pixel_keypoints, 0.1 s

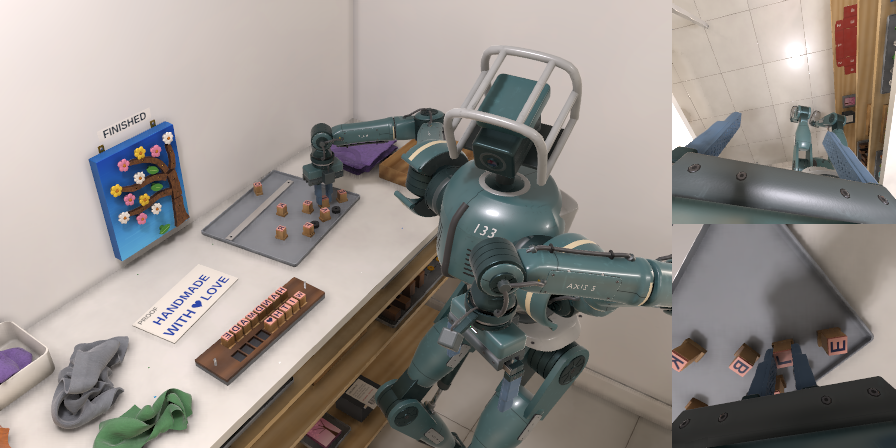R -36 -75 1966, 2 81 59, 88 -29 38, 21. L 213 224 984, 1 81 59, -48 -51 71, 110. Base. Camera 1927, -1 -81 -59

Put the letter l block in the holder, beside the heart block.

R486398492482453493491449492 L650635500 B500500500
